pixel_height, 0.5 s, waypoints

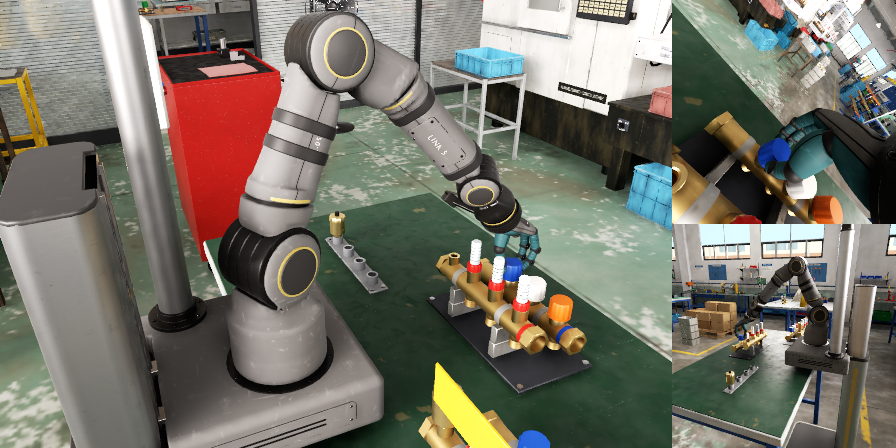R 290 517 822, 0 100 1, 90 0 43, 27, tips 13 19 104, 20 58 105, 5 58 105. Base. Camera 620, -2 46 89, 100 4 0

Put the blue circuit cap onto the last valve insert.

R512266101499580500486t502523492i498487496m500487495 B500500500
